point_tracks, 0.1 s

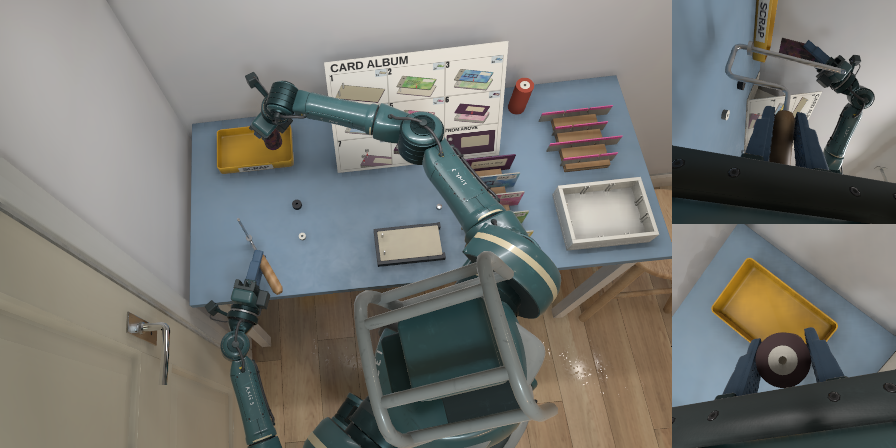R -173 -241 1384, -30 10 95, 57 -78 26, 45. L -178 78 1306, 21 -91 36, -8 -39 -92, 21. Base. Camera 2119, -7 -37 -93
0: (273.8, 110.6, 1.270)
1: (256.4, 134.4, 1.375)
2: (272.4, 115.2, 1.392)
10: (244.7, 306.7, 1.262)
11: (256.6, 253.8, 1.287)
12: (260.1, 259.8, 1.325)
base: (0.000, 0.000, 0.000)

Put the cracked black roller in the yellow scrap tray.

0: (274.7, 112.5, 1.284)
1: (258.6, 134.5, 1.391)
2: (272.0, 118.3, 1.405)
10: (244.7, 306.6, 1.262)
11: (257.6, 255.3, 1.296)
12: (259.3, 258.2, 1.315)
